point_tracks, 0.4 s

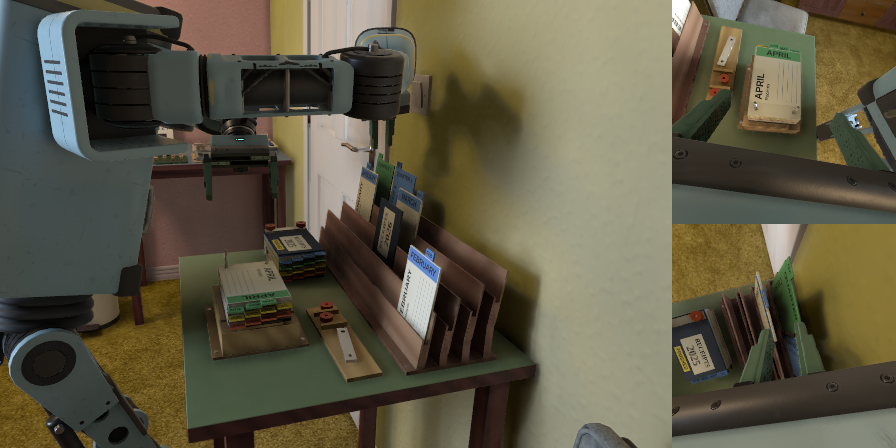R 105 -191 1176, 4 77 64, 95 -22 20, 24. L -177 -61 963, 13 86 -49, -98 4 -20, 110. Base. Camera 470, 2 -95 -31
0: (381.7, 92.0, 1.099)
1: (371.6, 142.2, 1.171)
2: (389.5, 138.7, 1.180)
10: (238.5, 140.9, 1.022)
11: (205.8, 191.8, 0.951)
12: (275.6, 189.8, 0.976)
base: (0.000, 0.000, 0.000)

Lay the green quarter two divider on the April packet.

0: (378.3, 108.2, 1.156)
1: (372.8, 156.7, 1.223)
2: (389.5, 151.8, 1.233)
10: (238.4, 140.9, 1.022)
11: (205.8, 191.7, 0.951)
12: (275.6, 189.6, 0.977)
